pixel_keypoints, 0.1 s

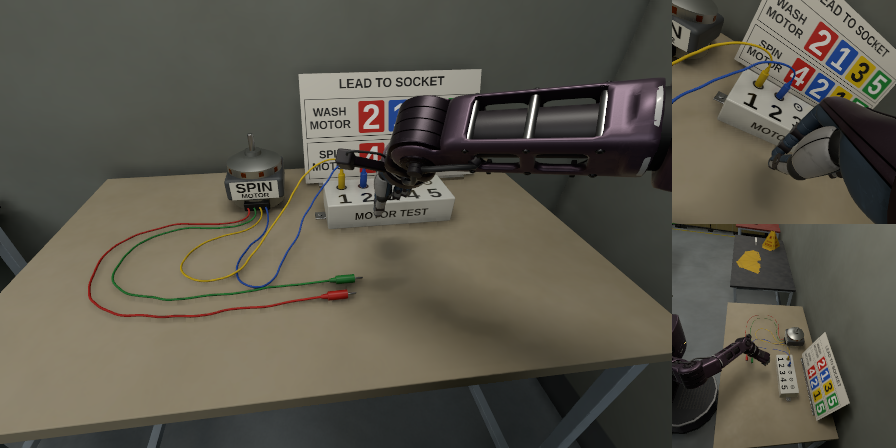R 69 -25 529, -12 74 66, 11 -65 75, 0, tips 13 35 105, 14 44 106, 5 37 62, -9 34 55, -18 33 50. Base. Head -1 35. Camera 385, 0 -81 -58

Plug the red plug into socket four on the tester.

R547378447543495444542475461t500486500i499513500m500500501r500500500l500500500 B500500500
